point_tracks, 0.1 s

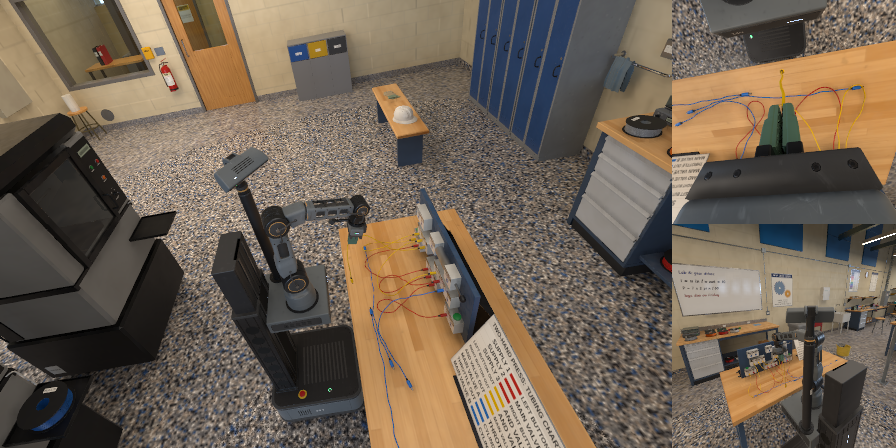R 72 72 1463, -11 77 63, -11 -64 76, 3. Base. Camera 1327, -15 -74 -65
0: (355.6, 218.2, 1.388)
1: (351.8, 241.3, 1.455)
2: (351.0, 237.7, 1.472)
base: (0.000, 0.000, 0.000)

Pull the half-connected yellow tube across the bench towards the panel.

0: (355.7, 215.6, 1.401)
1: (351.4, 237.6, 1.473)
2: (351.5, 234.4, 1.488)
